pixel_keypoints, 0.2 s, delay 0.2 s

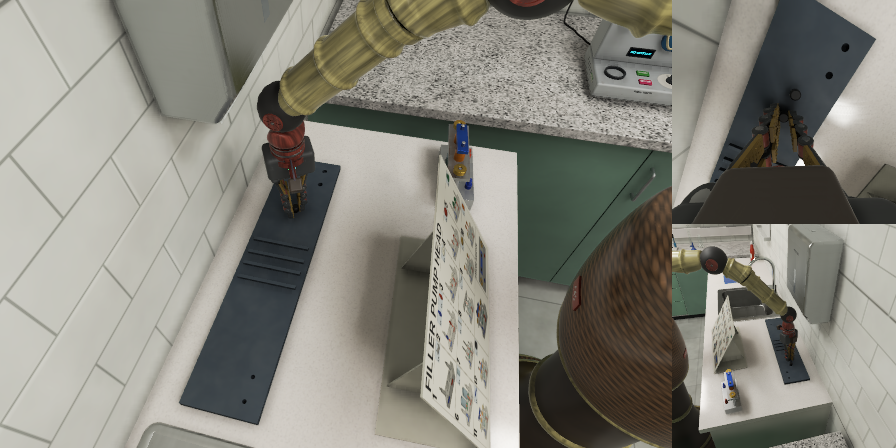R -90 -43 953, 0 54 84, 97 -22 14, 14. Base. Camera 779, -1 -59 -81

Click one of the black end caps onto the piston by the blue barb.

R475391469471449474483447472
